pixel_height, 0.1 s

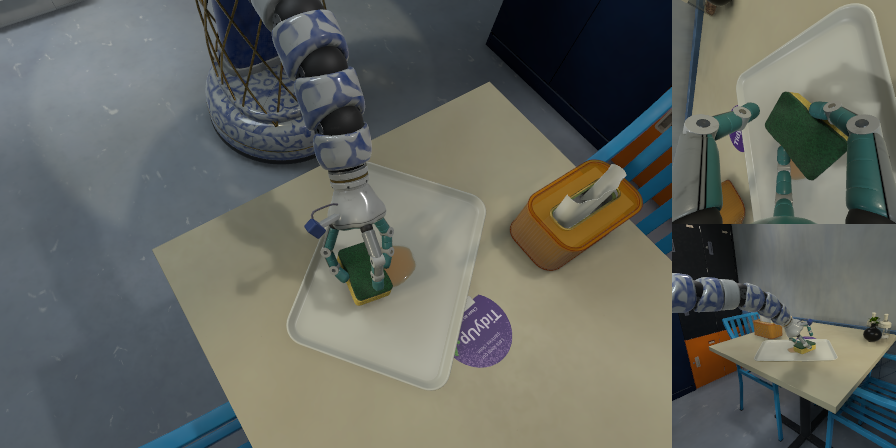R 88 713 288, 24 72 -65, -25 69 67, 66, tips 0 -40 147, 36 20 147, -36 21 147. Camera 780, 4 88 46, 100 -5 0

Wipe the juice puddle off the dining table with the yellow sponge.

R368271064500500500497t500500500i498500500m502499500
